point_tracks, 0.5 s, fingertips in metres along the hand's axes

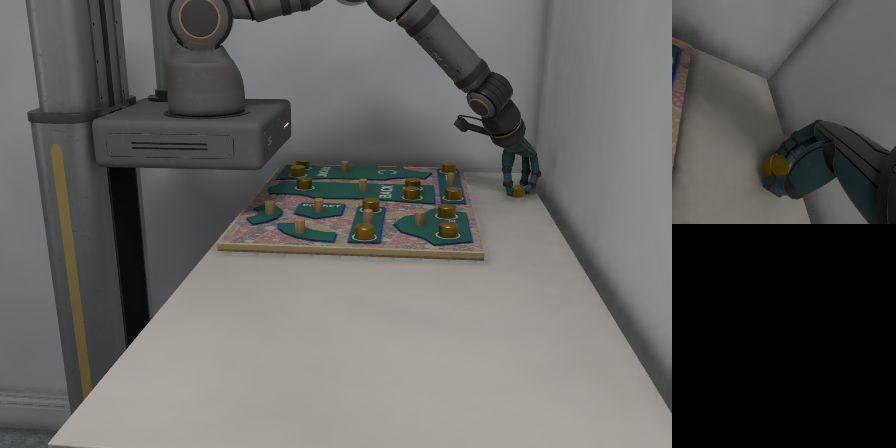R 353 -70 1348, 0 95 31, 83 -17 52, 25, tips 12 19 105, 18 57 106, 3 57 105. Base. Camera 365, 0 -95 -31
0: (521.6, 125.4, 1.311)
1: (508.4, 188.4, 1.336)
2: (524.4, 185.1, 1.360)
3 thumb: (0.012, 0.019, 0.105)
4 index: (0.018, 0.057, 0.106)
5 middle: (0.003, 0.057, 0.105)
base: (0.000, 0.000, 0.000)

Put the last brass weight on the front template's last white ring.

0: (522.9, 110.1, 1.302)
1: (512.4, 173.3, 1.332)
2: (522.9, 171.3, 1.347)
3 thumb: (0.014, 0.035, 0.101)
4 index: (0.017, 0.047, 0.103)
5 middle: (0.003, 0.054, 0.104)
